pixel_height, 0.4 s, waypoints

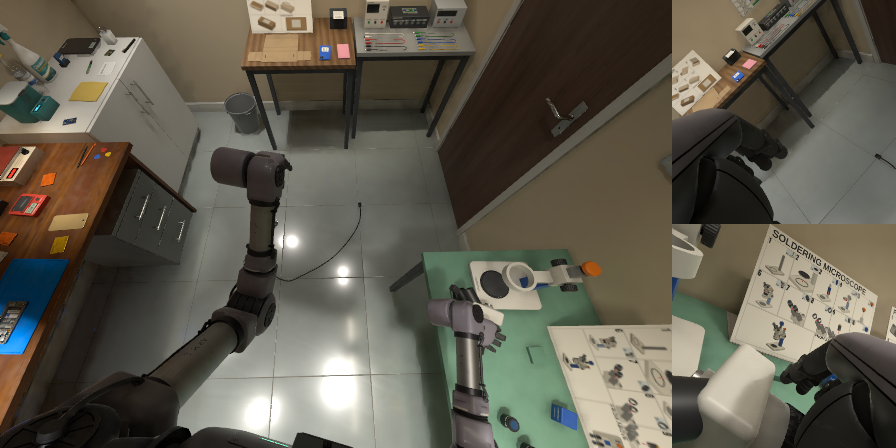R 468 836 15, 37 93 0, 84 -34 -42, 96, tips 15 -12 123, 26 104 125, 5 106 126, -16 107 122, -39 100 104. L -164 571 394, 0 100 0, -23 0 -97, 96, tips 15 12 123, 26 -105 124, 5 -106 125, -16 -106 122, -40 -102 103. Base. Head 13 65. Camera 922, 0 91 42, 100 0 0

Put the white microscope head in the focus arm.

R475325053500500500500t500500501i500502500m500500500r500499500l499502499 B500500500
